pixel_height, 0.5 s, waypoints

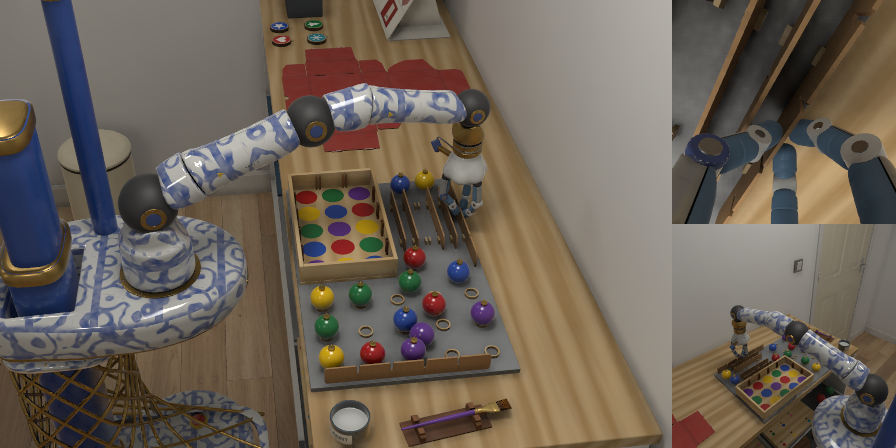R 268 1139 1468, 1 100 1, 99 -1 12, 7, tips 0 -10 148, 10 7 147, -11 7 147. Base. Camera 1191, 0 63 78, 100 0 0

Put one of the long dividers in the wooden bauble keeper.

R460206055500500500493t500511494i486491492m511493493 B500500500
